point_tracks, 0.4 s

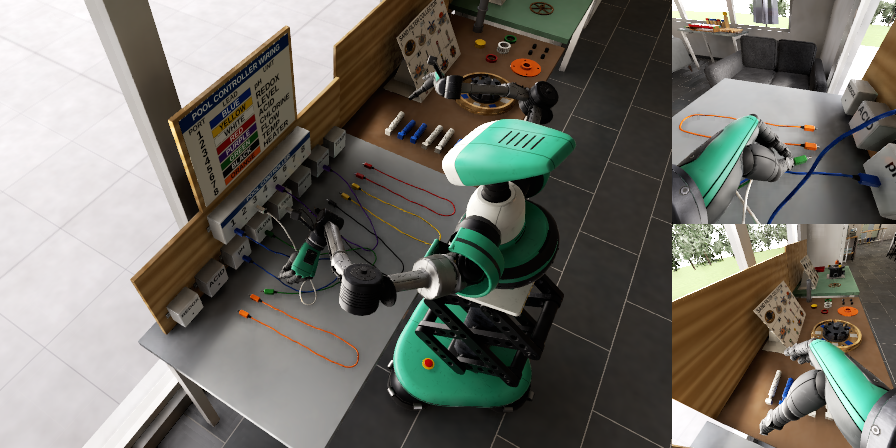R 291 -474 1740, -60 15 79, 52 -68 52, 96, tips 15 -12 123, 21 106 124, 4 106 125, -13 107 122, -28 104 102. L -159 152 1488, -63 44 64, 7 -79 61, 0, tips 15 -40 124, 17 -51 126, 6 -44 69, -10 -40 61, -21 -40 55. Base. Camera 1353, 0 -61 -79
0: (445.1, 73.9, 1.645)
1: (411.1, 96.1, 1.709)
2: (425.6, 78.3, 1.770)
3: (0.015, -0.012, 0.123)
4: (0.021, 0.106, 0.124)
5: (0.004, 0.106, 0.125)
6: (-0.013, 0.107, 0.122)
7: (-0.028, 0.104, 0.102)
10: (305.6, 258.3, 1.410)
11: (282.2, 271.1, 1.494)
12: (281.3, 276.8, 1.482)
13: (0.015, -0.040, 0.124)
14: (0.017, -0.051, 0.126)
15: (0.006, -0.044, 0.069)
16: (-0.010, -0.040, 0.061)
17: (-0.021, -0.040, 0.055)
base: (0.000, 0.000, 0.000)

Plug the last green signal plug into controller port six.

0: (445.1, 73.8, 1.645)
1: (411.1, 95.9, 1.709)
2: (425.6, 78.2, 1.770)
10: (306.2, 262.7, 1.430)
11: (283.1, 275.0, 1.513)
12: (282.1, 280.7, 1.501)
13: (0.016, -0.043, 0.122)
14: (0.018, -0.046, 0.124)
15: (0.006, -0.044, 0.067)
16: (-0.010, -0.041, 0.060)
17: (-0.021, -0.041, 0.054)
